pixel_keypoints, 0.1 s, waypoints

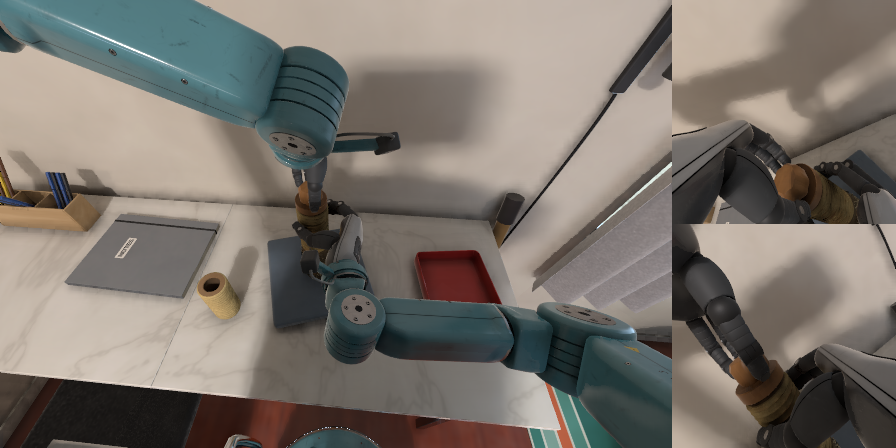R -41 -13 503, -68 -35 64, 70 -55 45, 47, tips 15 15 124, 20 76 125, 4 78 125. L -43 -54 454, 0 64 77, 28 73 -62, 46, tips 15 -16 124, 21 -77 125, 4 -77 126. Base. Head 5 50. Camera 581, 0 -64 -77

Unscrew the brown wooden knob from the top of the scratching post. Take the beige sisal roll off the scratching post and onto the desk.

R526528501466500506488476493t503539488i500473493m500484496 L466349499467472495479429503t500501500i500500500m500500500 B500500500 E500499
